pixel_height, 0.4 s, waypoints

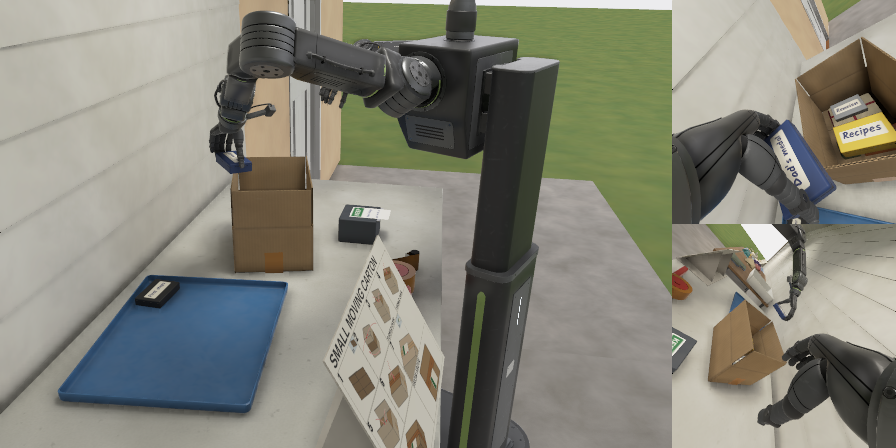R 3 393 1858, -32 93 -20, -46 -33 -82, 70, tips 13 -2 104, 17 80 105, 4 81 105, -10 82 102, -23 82 89. L -243 434 1394, 0 100 0, 47 0 -88, 81, tips 14 19 100, 18 -90 103, 3 -90 106, -10 -89 103, -24 -86 87. Base. Camera 746, 1 40 92, 100 -1 0

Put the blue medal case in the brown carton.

R334102353t500500500m500500500r499501500l500501500 L257132345501532500500t496476506i499520503m501518501r501510502l500500501 B500500500
